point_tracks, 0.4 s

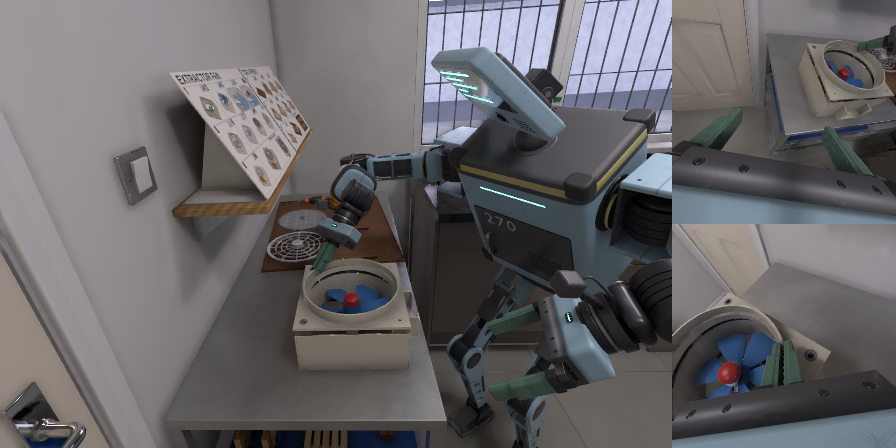R -42 106 857, -48 86 -18, -70 -25 67, 3. L 230 186 480, -68 49 55, 36 -43 83, 110. Base. Camera 606, -6 -90 -43
0: (340.9, 224.0, 0.878)
1: (321.3, 266.5, 0.849)
2: (315.1, 263.4, 0.864)
10: (590.9, 327.3, 0.414)
11: (496.8, 323.8, 0.534)
12: (500.0, 393.6, 0.426)
base: (0.000, 0.000, 0.000)

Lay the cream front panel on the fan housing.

0: (341.1, 229.3, 0.885)
1: (321.5, 271.5, 0.856)
2: (316.2, 268.8, 0.870)
10: (591.5, 327.1, 0.413)
11: (497.2, 323.5, 0.533)
12: (500.4, 393.3, 0.426)
